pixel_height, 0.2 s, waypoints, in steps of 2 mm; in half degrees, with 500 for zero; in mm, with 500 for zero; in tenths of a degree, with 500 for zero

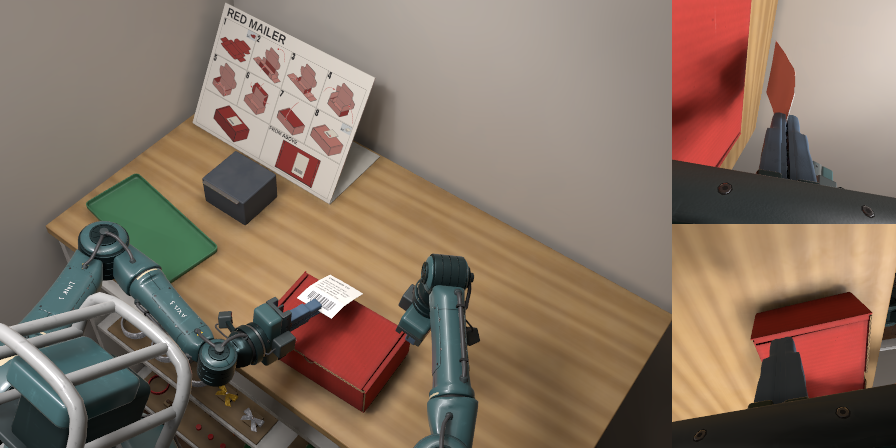R 152 1213 769, -15 98 9, -57 -1 -82, 0. L -24 1207 821, 74 18 64, 11 -98 15, 0. Base. Camera 2141, 1 76 64, 100 -1 0

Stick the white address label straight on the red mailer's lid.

R412335463500500500501 L329323466499500501501 B500500500
